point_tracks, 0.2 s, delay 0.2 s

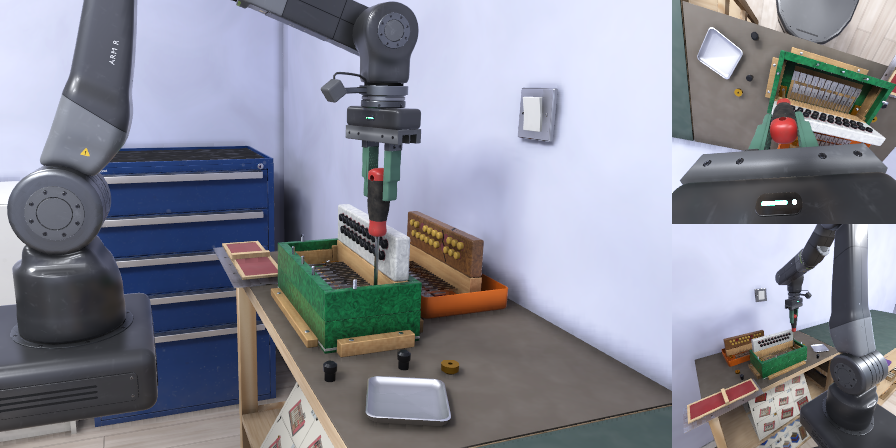R 65 -50 875, -2 97 23, -63 -19 75, 31. Base. Camera 387, 1 -97 -23
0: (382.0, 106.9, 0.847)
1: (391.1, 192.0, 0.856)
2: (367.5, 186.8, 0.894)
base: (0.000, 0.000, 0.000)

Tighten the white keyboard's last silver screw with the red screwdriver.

0: (378.9, 106.5, 0.847)
1: (390.8, 189.3, 0.874)
2: (362.2, 188.5, 0.877)
